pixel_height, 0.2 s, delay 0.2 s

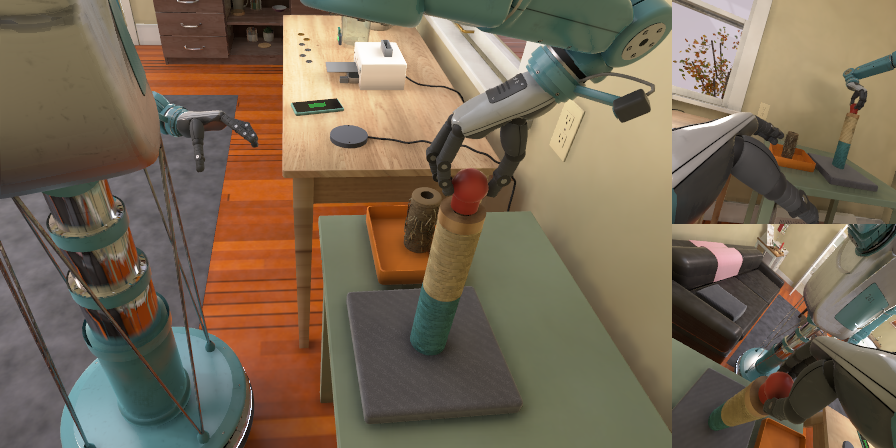R 176 328 471, 0 100 -1, -100 0 10, 36, tips 16 21 124, 21 72 125, 4 71 125. L -203 518 828, 48 36 -80, -86 36 -36, 96, tips 15 12 123, 21 -106 124, 4 -106 125. Base. Camera 674, 3 64 76, 100 -4 0

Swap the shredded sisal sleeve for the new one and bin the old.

R469184346501603499485t505537487i499476493m501488496 L225152156 B500500500
